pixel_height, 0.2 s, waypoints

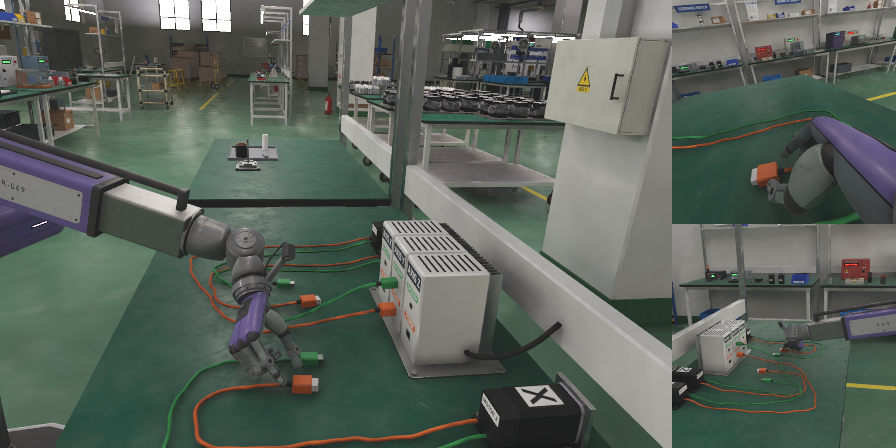R -58 469 658, 64 71 -30, -42 0 -91, 17, tips 15 23 122, 15 72 123, 6 37 87, -8 31 78, -18 32 71. Base. Camera 499, 1 32 95, 100 -4 0

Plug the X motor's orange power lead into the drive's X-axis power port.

R290376016500500500501t500500500i500500500m500500499r500500500l500500501 B500500500
